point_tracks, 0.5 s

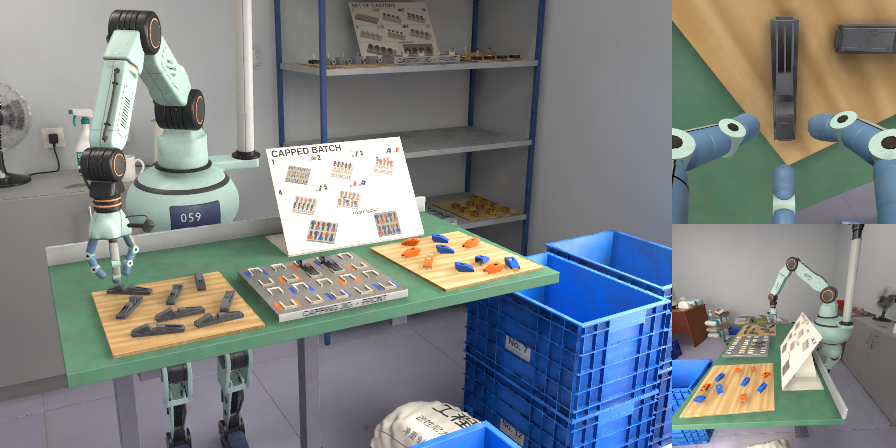R -503 112 1539, 1 96 28, -59 23 -77, 41, tips 0 -28 147, 24 14 146, -25 14 146. Base. Camera 603, -1 -96 -29
0: (108.5, 221.5, 1.505)
1: (124.8, 268.4, 1.562)
2: (102.3, 276.1, 1.515)
3: (0.000, -0.028, 0.147)
4: (0.024, 0.014, 0.146)
5: (-0.025, 0.014, 0.146)
base: (0.000, 0.000, 0.000)

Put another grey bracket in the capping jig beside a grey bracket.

0: (110.5, 231.6, 1.510)
1: (126.7, 278.0, 1.568)
2: (104.3, 286.0, 1.521)
5: (-0.025, 0.015, 0.147)
